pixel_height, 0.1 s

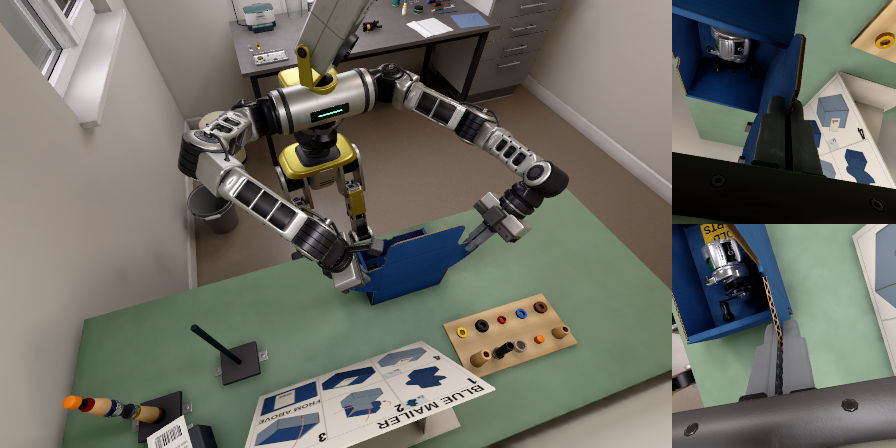R 41 635 308, 45 89 9, 19 0 -98, 2. L 297 636 388, -54 81 -23, 40 0 -92, 2. Base. Camera 828, -3 81 58, 100 3 0

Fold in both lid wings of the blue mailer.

R362272193500520500498 L465241192500480500498 B500500500
